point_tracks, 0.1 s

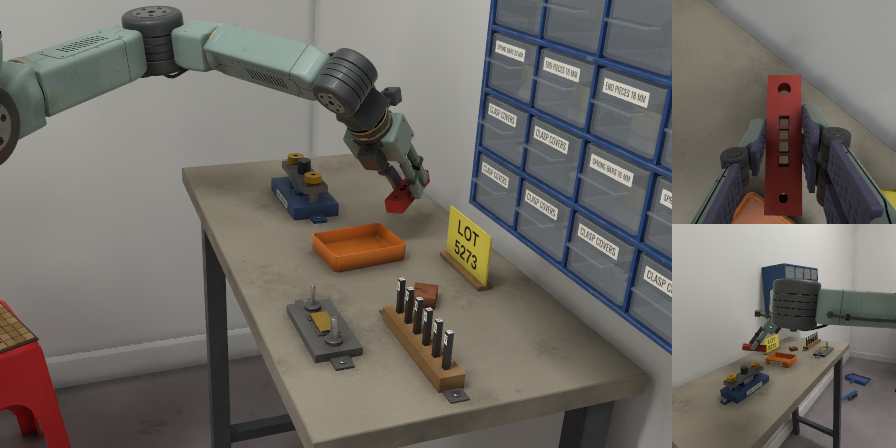R 112 -69 1203, 41 49 77, 85 9 -51, 28. Base. Camera 508, 3 -92 -40
0: (378.0, 135.9, 1.111)
1: (392.1, 178.7, 1.215)
2: (419.1, 180.5, 1.191)
base: (0.000, 0.000, 0.000)

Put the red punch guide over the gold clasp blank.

0: (360.7, 137.5, 1.095)
1: (393.4, 178.8, 1.188)
2: (403.9, 180.1, 1.175)
